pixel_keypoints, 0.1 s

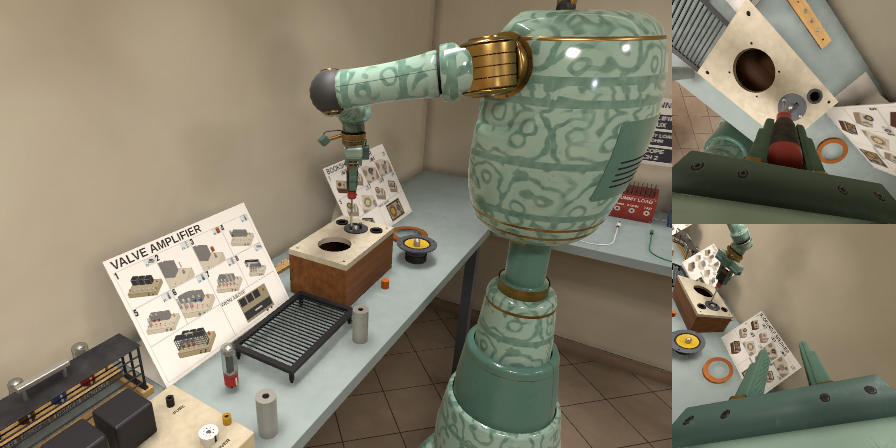R 531 -414 1606, -99 14 6, -13 -97 21, 42. L 47 -114 1379, 0 92 40, 1 -40 92, 29. Base. Camera 735, 0 -92 -40

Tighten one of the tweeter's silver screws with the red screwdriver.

R692306500 L516380500517439490514442510 B500500500
